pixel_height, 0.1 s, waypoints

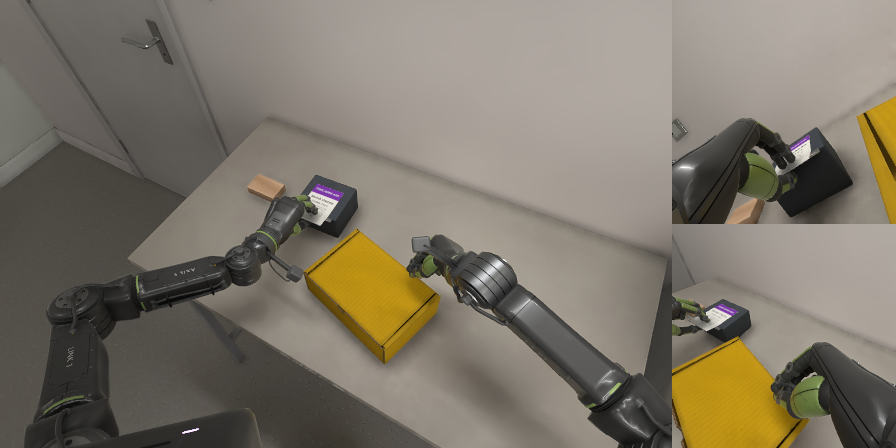R 88 730 421, -50 86 8, 30 9 95, 0, tips 15 43 124, 24 49 125, 6 49 125, -10 40 63, -21 39 57. L -134 790 617, 33 74 59, -36 67 -65, 9, tips 15 -34 124, 24 -58 126, 7 -57 126, -10 -40 66, -22 -39 59. Base. Camera 874, -7 80 60, 100 9 0

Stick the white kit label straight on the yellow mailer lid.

R414270143500501500500t500503500i499498499m500499499r500500498l500500498 L308214086500500500491t500494500i500507499m500504499r500501499l500500499 B500500500
